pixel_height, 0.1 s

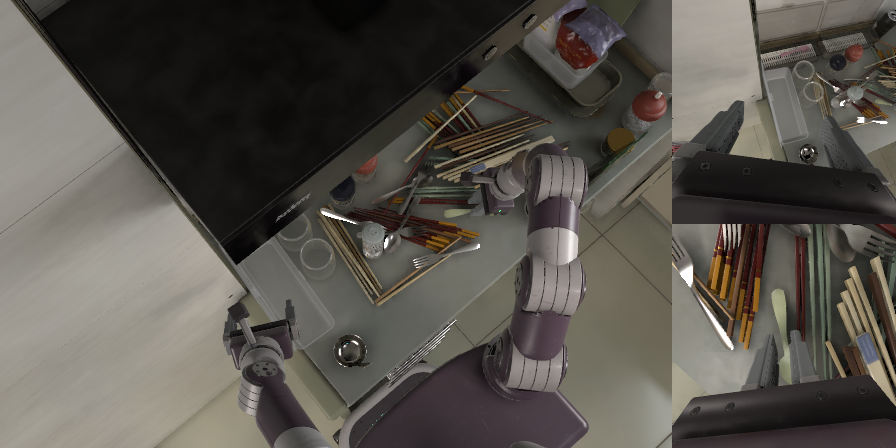R 256 1537 519, -31 95 -2, -10 -1 99, 19. L -185 1222 214, -13 77 62, 98 0 22, 94. Base. Camera 1579, -4 95 30, 100 4 0

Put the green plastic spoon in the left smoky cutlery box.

R475206036 B500500500
